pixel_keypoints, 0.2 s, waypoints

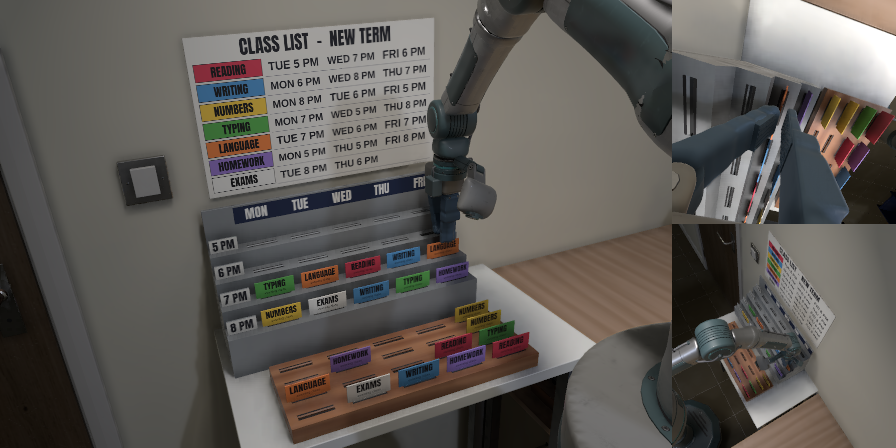R 232 23 1062, 5 90 43, 34 39 -86, 8. Camera 591, -7 -92 -39

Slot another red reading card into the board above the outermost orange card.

R613437466606514470615524464
